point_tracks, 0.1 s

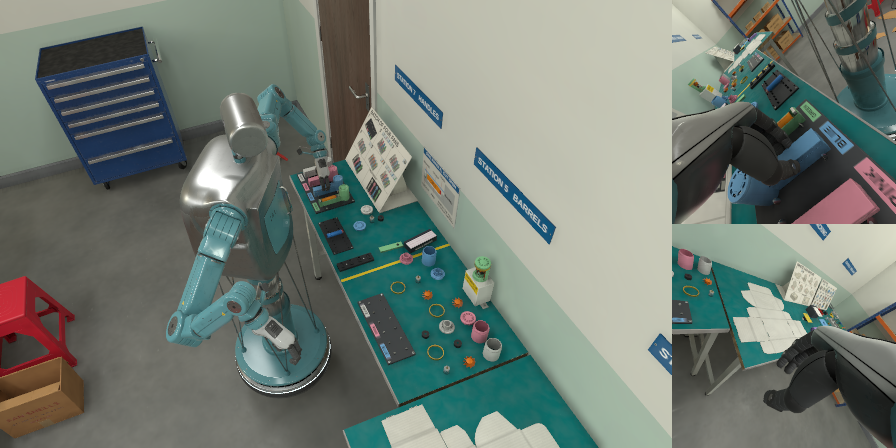R -137 355 1360, 8 70 71, 82 36 -45, 38, tips 15 20 125, 21 73 125, 4 73 125. L -59 -174 2265, 5 72 69, -32 -65 69, 18, tips 14 -30 124, 20 -63 125, 4 -63 125. Base. Camera 1536, -7 -70 -71
0: (278.7, 327.6, 1.274)
1: (277.7, 346.3, 1.373)
2: (293.9, 356.3, 1.347)
3: (0.015, 0.020, 0.125)
4: (0.021, 0.073, 0.125)
5: (0.004, 0.073, 0.125)
10: (320.2, 164.4, 2.181)
11: (321.0, 182.8, 2.278)
12: (323.5, 187.7, 2.251)
13: (0.014, -0.030, 0.124)
14: (0.020, -0.063, 0.125)
15: (0.004, -0.063, 0.125)
base: (0.000, 0.000, 0.000)

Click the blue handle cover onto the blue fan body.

0: (278.9, 327.5, 1.275)
1: (277.9, 346.2, 1.373)
2: (294.1, 356.2, 1.347)
10: (320.4, 165.5, 2.187)
11: (321.5, 184.7, 2.279)
12: (323.1, 187.7, 2.262)
13: (0.017, -0.059, 0.112)
14: (0.020, -0.043, 0.117)
15: (0.004, -0.053, 0.121)
